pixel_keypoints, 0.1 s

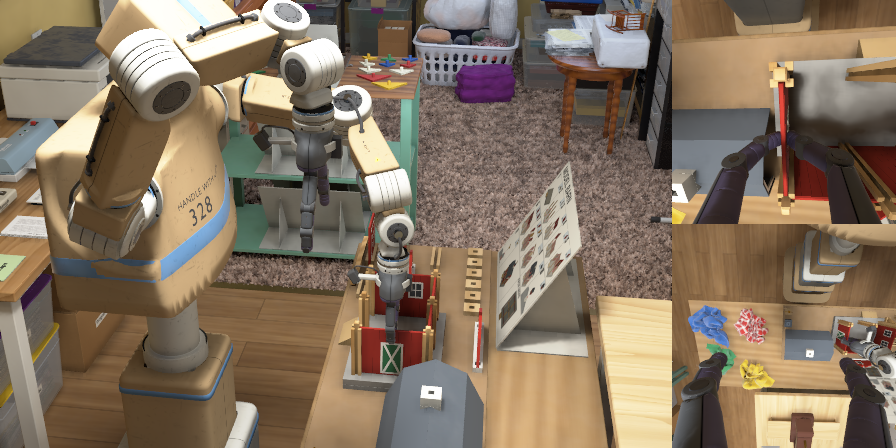R -29 -8 1416, 1 89 46, 16 -46 87, 126, tips 0 -74 146, 0 74 147. L 109 218 1856, 1 91 41, 15 -40 90, 0, tips 0 9 145, 0 -6 146. Base. Camera 1181, -1 -89 -46

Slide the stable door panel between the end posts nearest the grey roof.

R477380500 L555586502555663503554672500t500478488i500532479 B500500500
